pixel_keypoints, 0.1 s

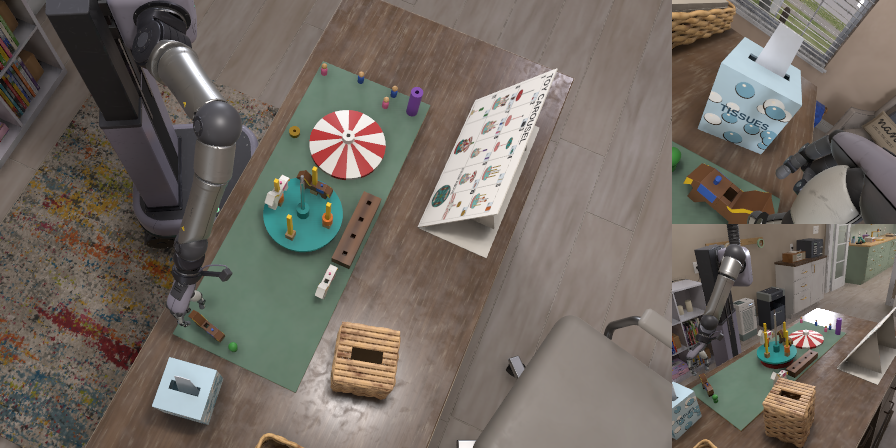R -326 208 1586, 17 49 85, -59 74 -31, 23, tips 13 15 104, 13 63 105, 5 36 62, -8 34 55. Base. Camera 1671, 4 -35 -93

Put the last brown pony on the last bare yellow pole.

R341607515365628513355646515t500504500i500495500m500500500r500500499 B500500500
